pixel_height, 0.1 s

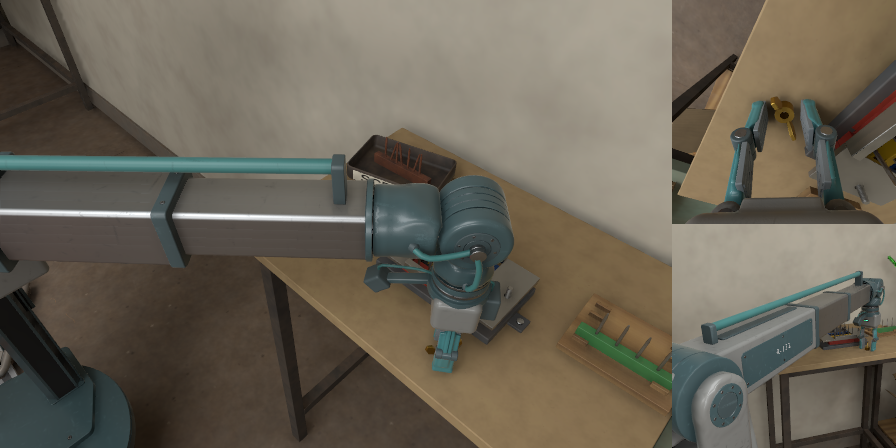R 127 592 364, 0 100 0, 18 0 98, 33. Base. Camera 609, -2 71 71, 100 2 0

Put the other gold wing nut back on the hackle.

R443346017499499500467
